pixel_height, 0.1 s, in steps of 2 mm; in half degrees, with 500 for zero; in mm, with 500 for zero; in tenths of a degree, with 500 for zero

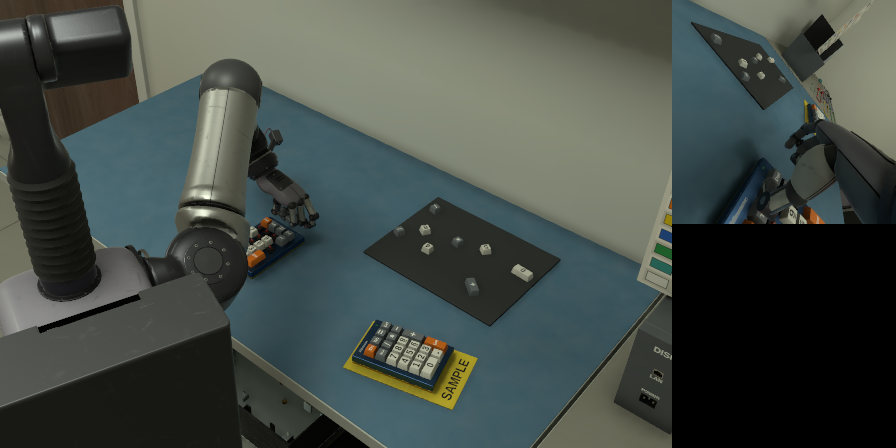R -64 942 1177, 12 99 -6, 76 -13 -63, 30, tips 13 7 93, 14 64 91, 5 36 62, -8 34 55. Base. Camera 1787, 1 62 78, 100 -1 0

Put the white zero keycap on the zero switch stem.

R336230424506502497493t500507498i500500500m500500500r500500500 B500500500
